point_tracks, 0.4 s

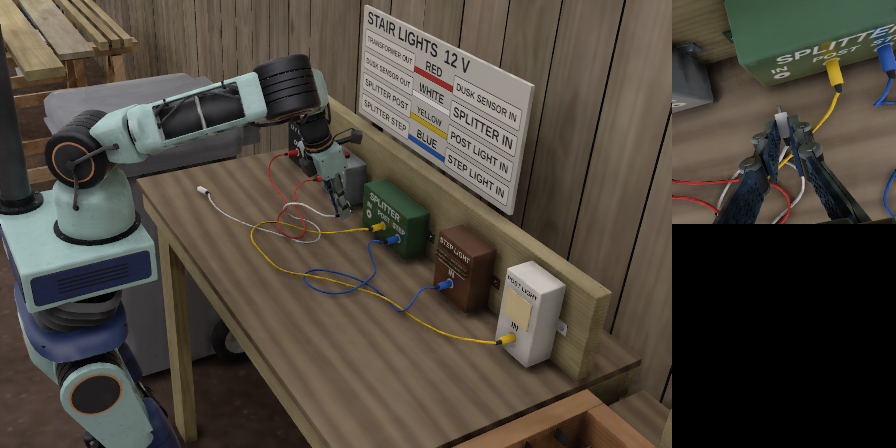R 12 -36 1765, 26 73 64, 49 47 -73, 12. Base. Camera 1778, 3 -86 -51
0: (326.1, 165.9, 1.689)
1: (336.8, 203.9, 1.777)
2: (344.0, 210.4, 1.754)
base: (0.000, 0.000, 0.000)

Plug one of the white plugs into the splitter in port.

0: (337.4, 168.5, 1.692)
1: (348.8, 207.4, 1.776)
2: (353.2, 211.5, 1.761)
